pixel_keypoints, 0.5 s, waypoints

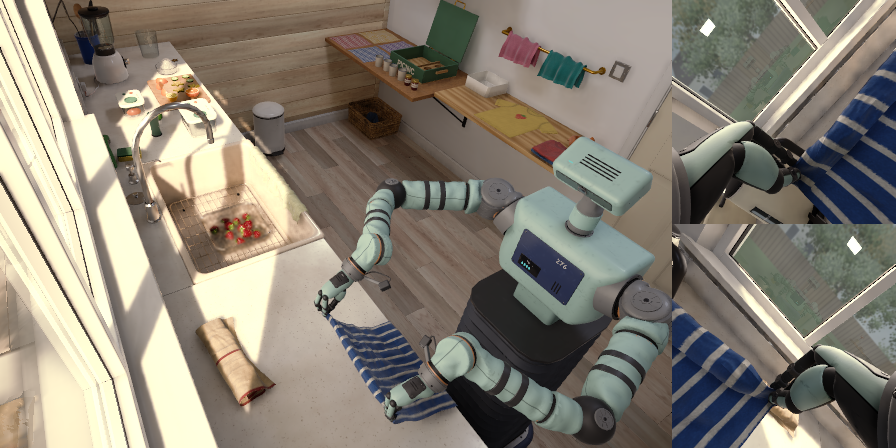R -27 219 1114, -27 79 54, -82 11 -57, 0, tips 13 31 105, 18 41 105, 2 39 105. L 116 406 951, -28 79 54, 82 -10 57, 0, tips 14 -29 104, 18 -41 105, 3 -36 104. Base. Camera 2063, 6 -74 -67

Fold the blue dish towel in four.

R498574493489625493482628493t502522490i498487494m502494497 L570728491553776492546781492t501482493i498515493m501504498 B500501500
